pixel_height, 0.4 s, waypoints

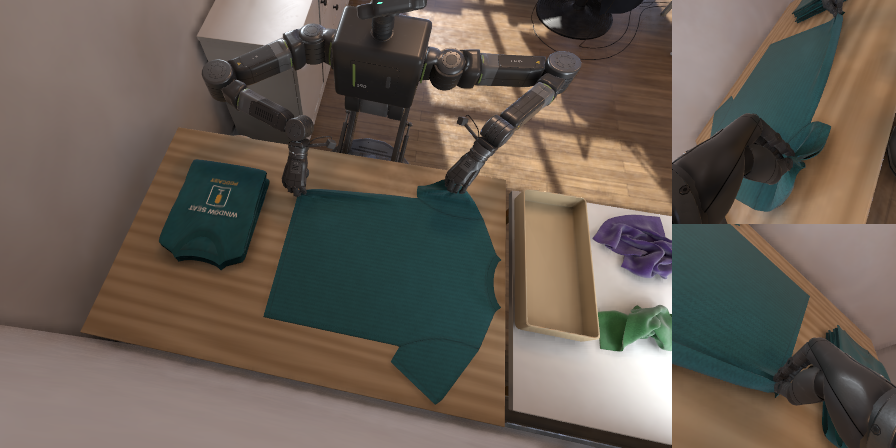R -126 1031 579, 0 100 0, -21 0 -98, 0, tips 14 39 125, 22 50 125, 5 50 125, -12 47 122, -28 49 109. L 365 993 577, 0 100 0, 73 0 68, 0, tips 14 -39 124, 22 -51 126, 2 -48 125, -12 -47 122, -28 -49 109. Base. Camera 1070, -1 92 40, 100 1 0

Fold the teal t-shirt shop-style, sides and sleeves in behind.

R300190057t506539479i497478489m500490495r500500500l500500500 L452187124500488500500t506466483i497522489m503510495r500499500l500500500
